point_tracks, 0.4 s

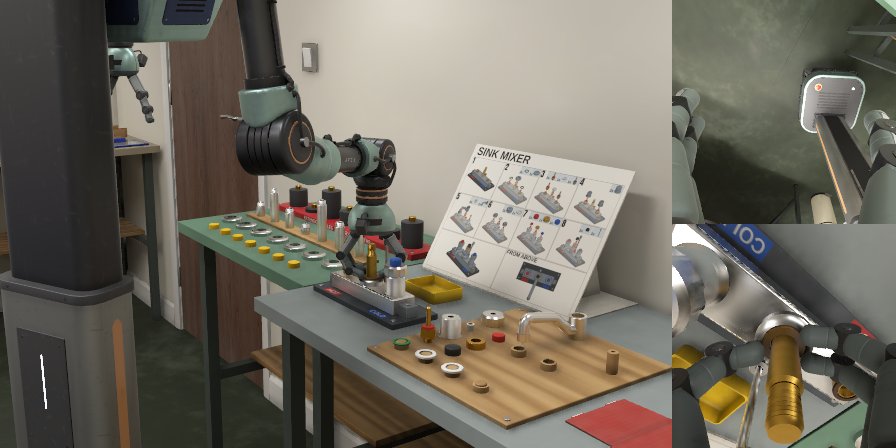R 69 102 1599, 1 97 24, -97 -5 25, 25, tips 0 -23 130, 12 19 131, -12 19 131. L -475 -245 1865, 0 97 24, 87 12 -48, 126, tips 0 75 145, 12 -74 147, -12 -74 147. Base. Camera 531, 0 -97 -24
0: (370.8, 215.5, 1.570)
1: (382.2, 277.1, 1.593)
2: (359.3, 275.5, 1.605)
3: (0.000, -0.023, 0.130)
4: (0.012, 0.019, 0.131)
5: (-0.012, 0.019, 0.131)
10: (119.6, 59.0, 1.837)
11: (147.7, 115.3, 1.830)
12: (99.2, 111.8, 1.901)
13: (0.000, 0.075, 0.145)
14: (0.012, -0.074, 0.147)
15: (-0.012, -0.074, 0.147)
base: (0.000, 0.000, 0.000)

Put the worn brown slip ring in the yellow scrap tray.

0: (371.0, 214.5, 1.570)
1: (378.5, 275.9, 1.595)
2: (363.3, 274.9, 1.602)
3: (0.000, -0.016, 0.126)
4: (0.012, 0.013, 0.127)
5: (-0.012, 0.013, 0.127)
10: (119.7, 58.9, 1.837)
11: (147.9, 115.3, 1.830)
12: (99.3, 111.8, 1.901)
